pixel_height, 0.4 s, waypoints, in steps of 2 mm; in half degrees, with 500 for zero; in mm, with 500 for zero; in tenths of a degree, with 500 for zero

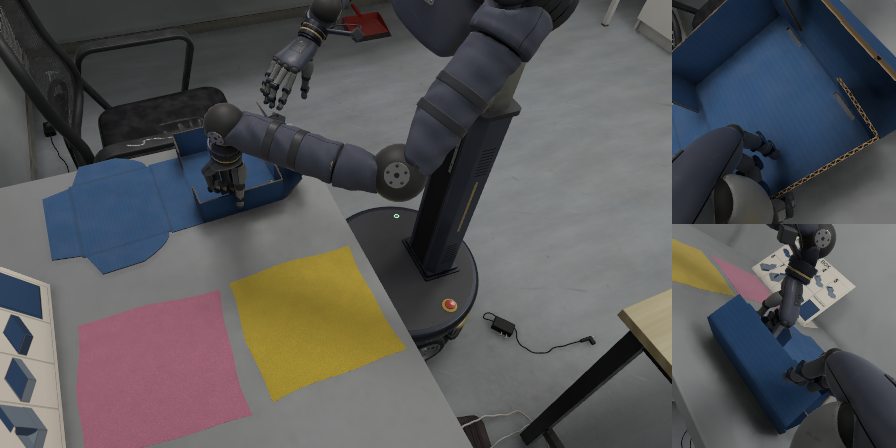R -64 732 978, -18 94 -28, -50 -33 -80, 96, tips 15 -12 123, 21 101 126, 4 106 125, -12 106 122, -28 104 102. L -154 795 706, 20 91 -37, 44 -42 -79, 12, tips 13 -46 122, 15 -102 124, 6 -44 74, -10 -40 66, -22 -39 60. Base. Camera 1633, 4 77 64, 100 -6 0

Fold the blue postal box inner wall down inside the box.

R278102447503490498500t500500500i500504499m500500500r500500500l500500500 L241204416497500498497t501495498i501497500m500500500r500500500l501500499 B500500500
